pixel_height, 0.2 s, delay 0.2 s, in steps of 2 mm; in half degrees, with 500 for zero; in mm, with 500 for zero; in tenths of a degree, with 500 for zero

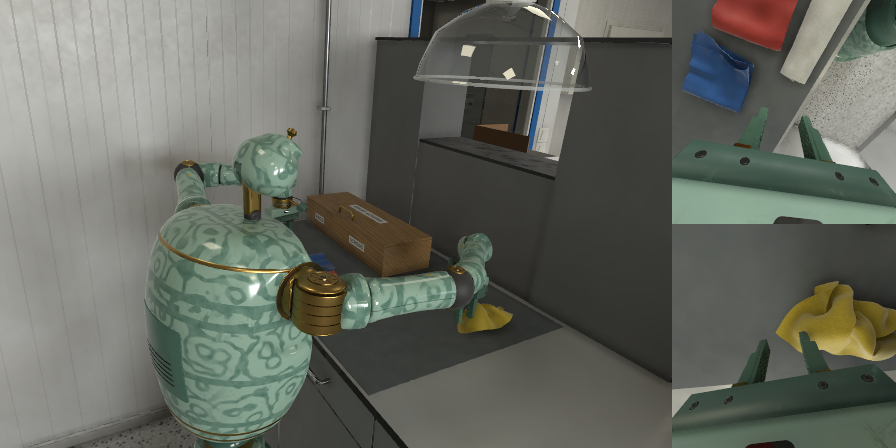R 402 692 1176, 0 100 -1, 82 1 57, 42. L -153 606 1478, 1 100 0, -74 0 -67, 44. Base. Camera 1644, 2 34 94, 100 -5 0

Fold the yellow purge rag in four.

R461317474501500500500 L281239519 B500500500
